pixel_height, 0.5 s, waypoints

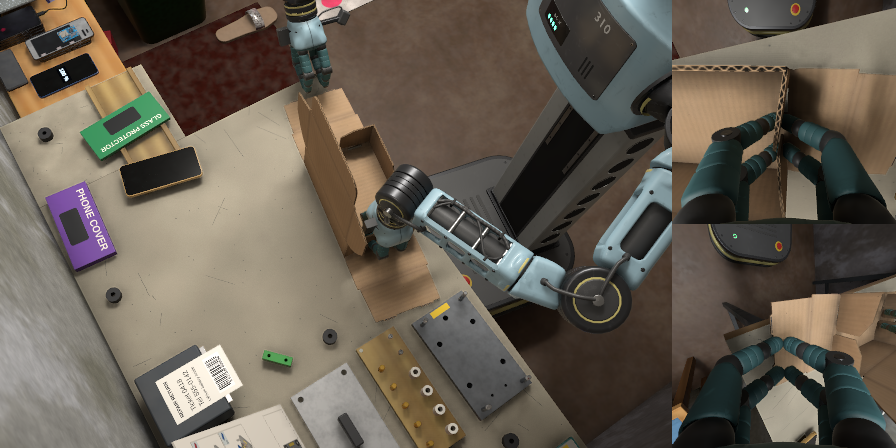R 15 1072 758, 20 84 -50, 31 -54 -79, 0, tips 19 -8 130, 19 7 130, -19 7 130, -19 -7 130. L 140 1090 433, -4 100 6, 37 7 -93, 0, tips 17 2 129, 19 -10 130, -19 -8 130, -19 4 128. Base. Camera 1114, 5 92 39, 100 -5 0

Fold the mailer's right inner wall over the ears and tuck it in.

R313083041500500500503t500499501i500503502m500503501r500497501 L380240014500500499500t501475483i500540469m500538470r500465471 B500500500
